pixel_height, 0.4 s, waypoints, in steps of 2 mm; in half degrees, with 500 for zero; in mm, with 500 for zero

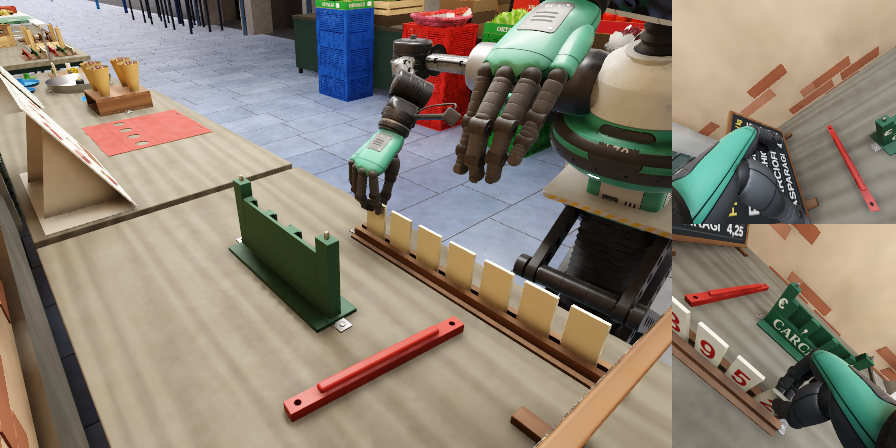R 70 405 759, 0 100 1, -71 1 -71, 2, tips 16 36 124, 21 53 126, 4 53 124, -13 49 123, -28 51 109. L 162 167 431, 0 100 0, 75 0 67, 96, tips 15 12 123, 21 -106 124, 4 -106 125, -13 -107 122, -28 -104 102. Camera 1292, -1 50 86, 100 3 0

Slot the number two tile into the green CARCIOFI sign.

R373182469499500500498t502519493i499487495m500498499r501496498l500499500
